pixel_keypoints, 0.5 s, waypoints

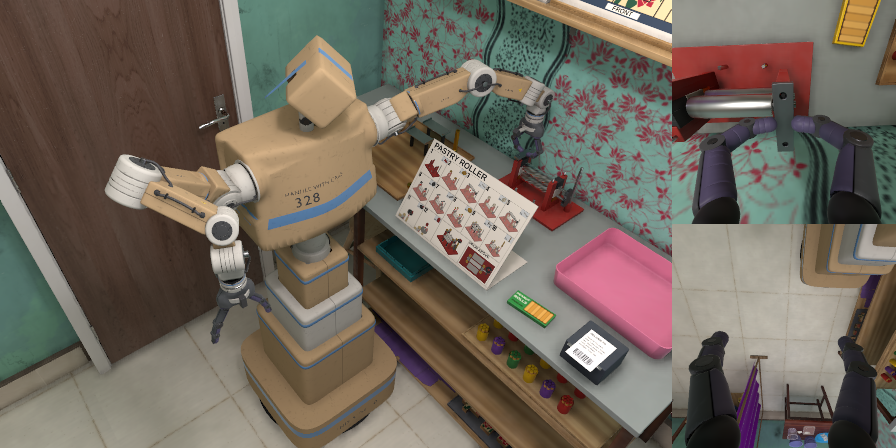R -228 240 1365, 1 72 69, 80 -43 42, 126, tips 0 -74 146, 0 74 147. L 657 -242 1963, 2 72 69, -59 -55 59, 14, tips 0 16 129, 0 -15 130. Base. Camera 1345, -2 -72 -69

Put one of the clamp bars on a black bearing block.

R399599500 L692356503683397501688401505t500492495i500514492 B500500500
